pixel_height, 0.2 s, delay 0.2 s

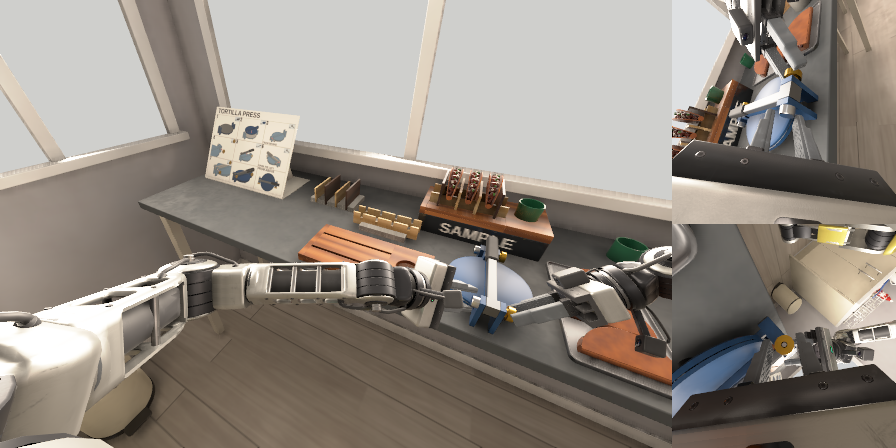R 322 378 269, -83 56 6, -40 -51 -76, 33. L 247 378 307, 90 40 19, -27 83 -50, 27. Base. Head 24 34. Camera 438, 0 56 83, 100 0 0

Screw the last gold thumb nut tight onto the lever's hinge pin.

R532318061504497498500 L452289063494498500500 B500500500
